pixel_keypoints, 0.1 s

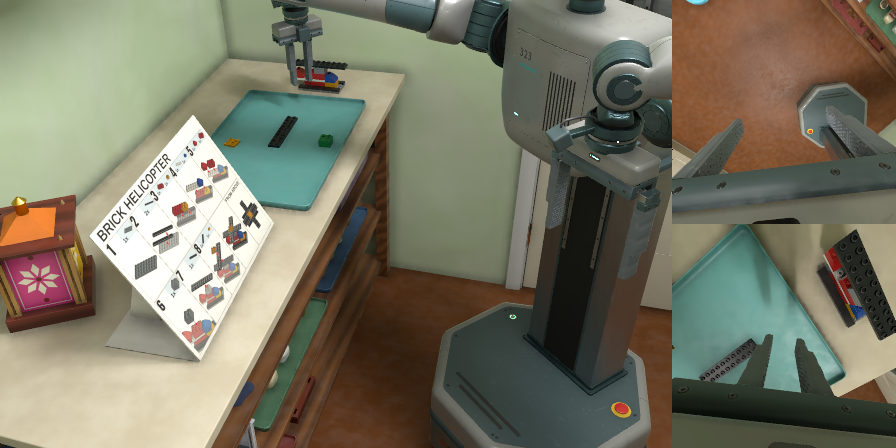R -96 -405 1998, 5 80 60, 87 -33 37, 35. L 362 27 1027, 5 80 60, -51 -49 71, 128. Base. Camera 1757, -5 -80 -60

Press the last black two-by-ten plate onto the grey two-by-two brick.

R456234487450298490469292486 L765421500713489500791568500 B500500500
